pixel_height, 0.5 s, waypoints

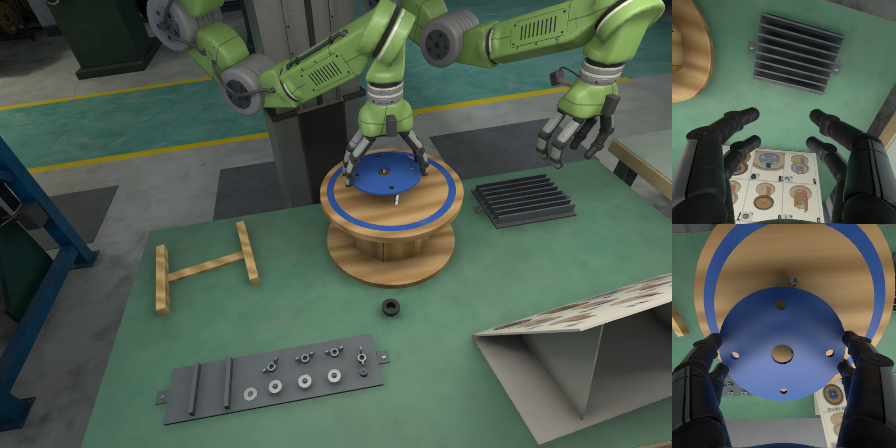R 58 439 609, 0 100 -1, 99 0 14, 126, tips 20 -75 145, 18 72 147, -18 72 147, -18 -75 145. L 420 449 638, -1 100 1, 94 0 34, 55, tips 18 36 147, 18 -36 147, -18 -36 147, -18 36 147. Base. Camera 660, -6 68 73, 100 9 0

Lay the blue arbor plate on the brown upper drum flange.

R390170200501500499490t498540505i503441501m503441501r503555504 L566152211500500500501t500500500m500500500r500500500 B500500500
